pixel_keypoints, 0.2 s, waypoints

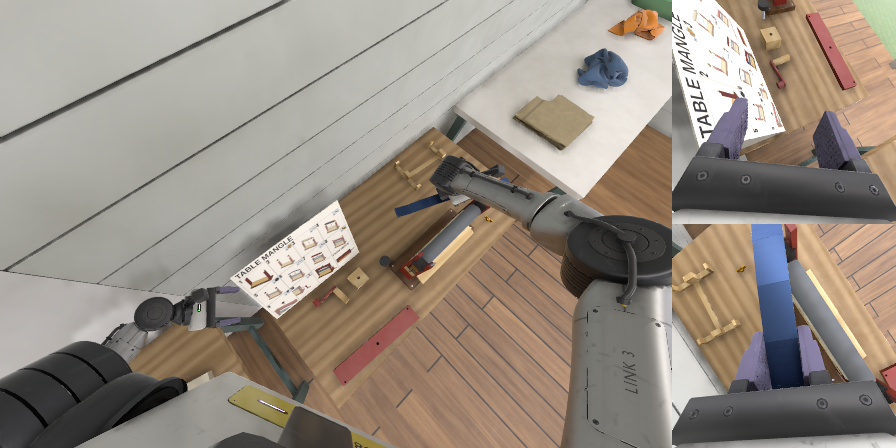R 373 -94 726, 55 14 82, 28 90 -34, 29. L -279 221 656, 81 7 59, 17 92 -35, 70. Base. Camera 1002, 0 -36 -93

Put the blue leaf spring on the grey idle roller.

R623431514624440510627448525 L346628500 B500500500
